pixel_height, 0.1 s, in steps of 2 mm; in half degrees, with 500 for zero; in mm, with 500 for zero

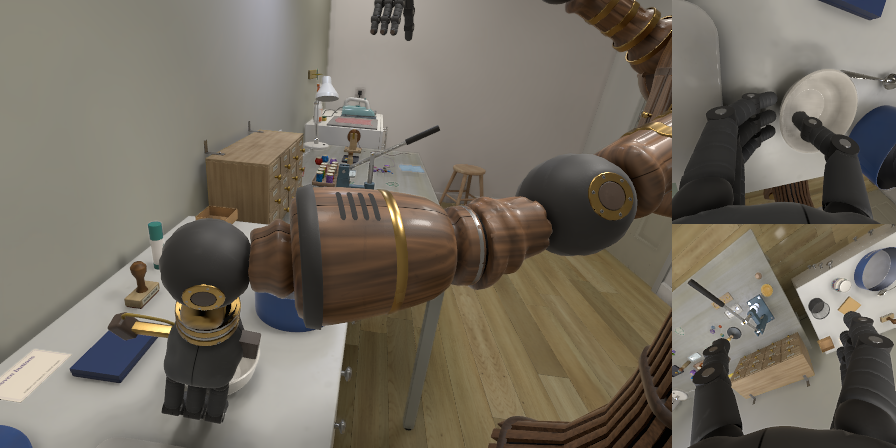R 135 -73 943, 0 100 0, -51 0 -86, 126, tips 0 -75 145, 23 74 147, 0 74 147, -23 74 147. L -134 383 342, -16 94 30, 7 -29 95, 18, tips 0 19 145, 23 -17 147, 0 -17 147, -23 -17 147. Camera 1274, 3 40 91, 100 -7 0

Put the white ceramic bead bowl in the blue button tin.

L207384445500500500491t500495500i500505500m500505500r500505500
